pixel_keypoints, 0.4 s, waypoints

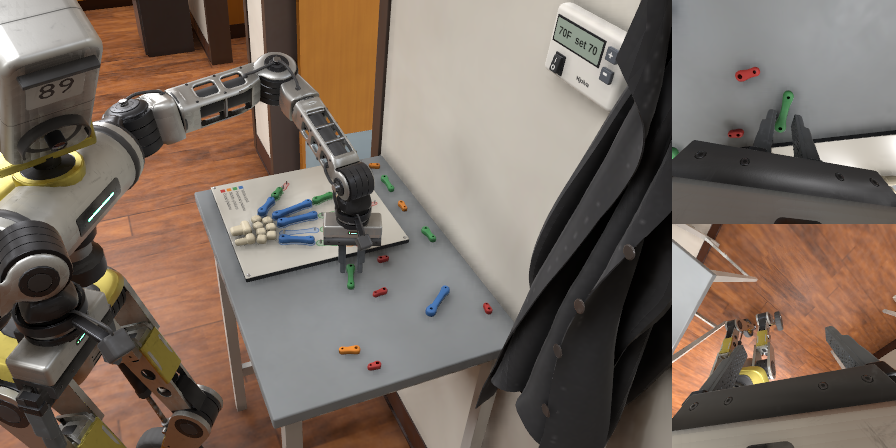R -290 197 728, -1 78 63, -24 61 -76, 110. L 31 85 1282, -1 78 63, -100 -1 0, 23. Base. Camera 910, 1 -78 -63

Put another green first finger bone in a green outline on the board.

R222648500 L516505512 B500500500
